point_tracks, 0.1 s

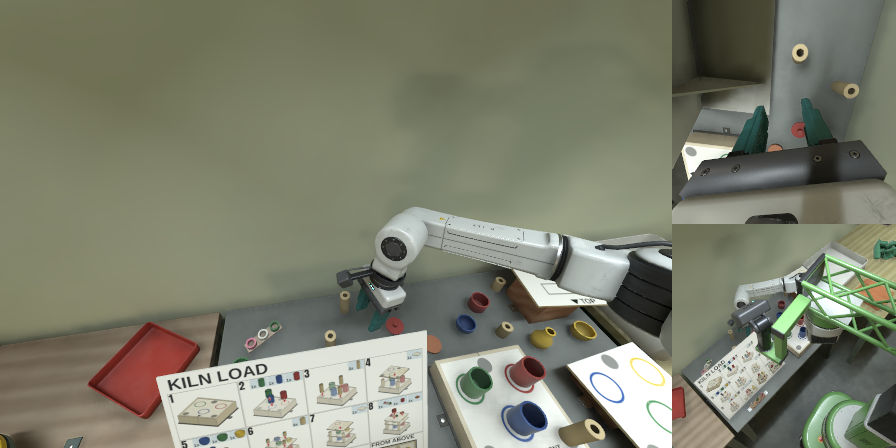R 74 208 569, -18 80 56, -43 -58 69, 46. Base. Camera 1482, 0 -75 -67
0: (382.8, 278.4, 0.501)
1: (375.3, 326.7, 0.546)
2: (360.3, 302.5, 0.592)
base: (0.000, 0.000, 0.000)

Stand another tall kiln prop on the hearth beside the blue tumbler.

0: (363.8, 286.8, 0.526)
1: (355.1, 332.9, 0.569)
2: (341.5, 309.1, 0.613)
